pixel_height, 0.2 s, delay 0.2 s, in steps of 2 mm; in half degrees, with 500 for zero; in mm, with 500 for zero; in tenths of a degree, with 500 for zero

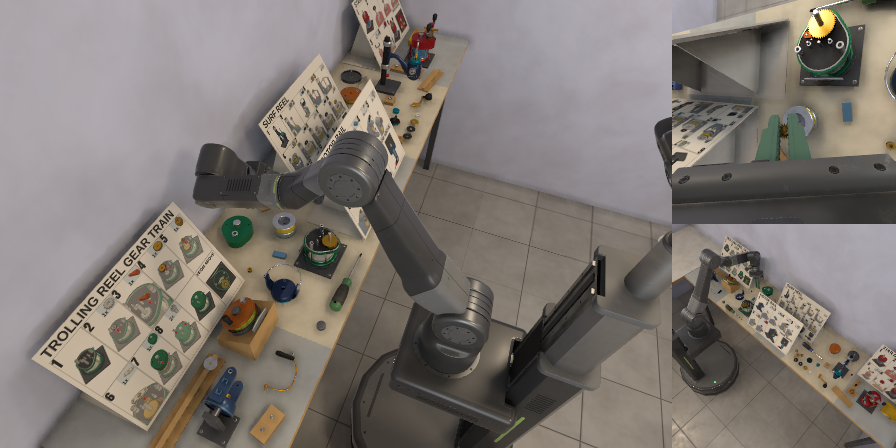R -154 830 769, 49 83 29, -20 43 -88, 8. Base. Camera 1822, 0 77 64, 100 0 0

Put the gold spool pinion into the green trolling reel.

R290205495494453465492 B500500500
